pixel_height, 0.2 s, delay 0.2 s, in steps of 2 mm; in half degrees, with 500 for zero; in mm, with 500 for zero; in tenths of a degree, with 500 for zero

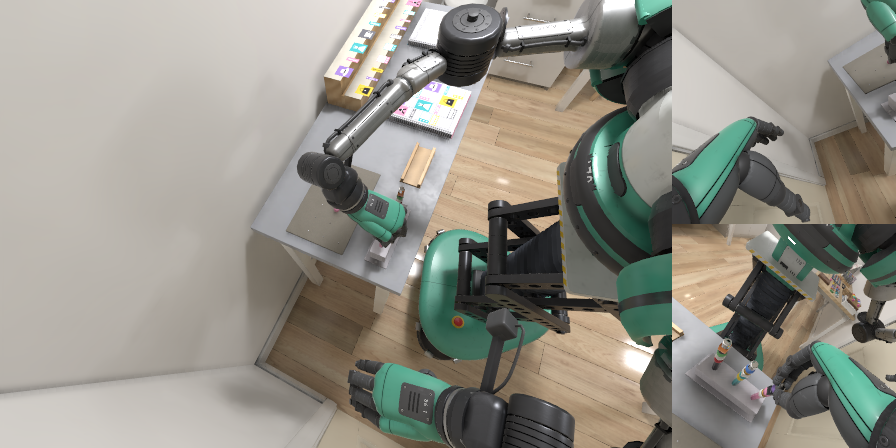R 41 576 234, -1 100 0, 95 1 -32, 4, tips 15 37 124, 24 54 125, 6 57 125, -10 40 63, -21 39 57. L 42 521 -38, 0 100 0, 98 0 -22, 96, tips 15 12 123, 21 -106 124, 4 -106 125, -13 -107 122, -28 -104 102. Base. Camera 1537, -9 92 39, 100 10 0

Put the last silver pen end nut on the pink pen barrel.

R383226481498606500496t501509497i499496499m500496499r500500495l500501496 L396377508500500500500 B500500500
